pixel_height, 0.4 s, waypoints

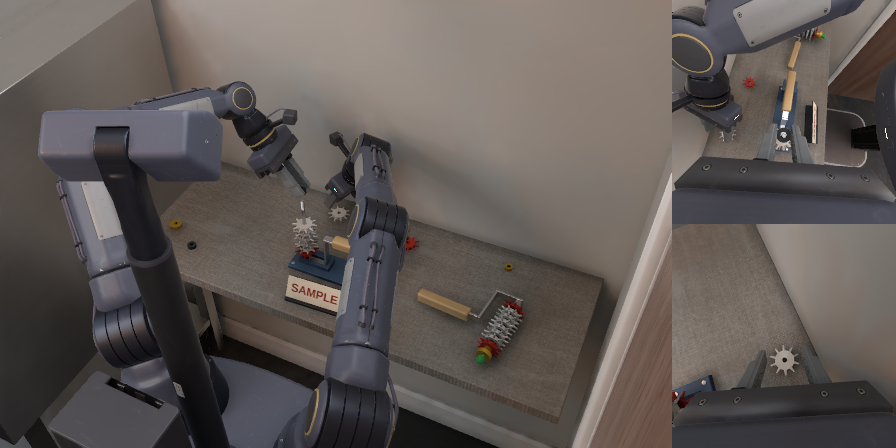R -46 1134 1271, -35 87 36, 71 0 70, 50. L -116 968 1118, 53 82 -23, -38 -1 -93, 19. Base. Camera 1192, -3 69 72, 100 4 0

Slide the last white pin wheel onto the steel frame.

L301191212500500500482 B500500500
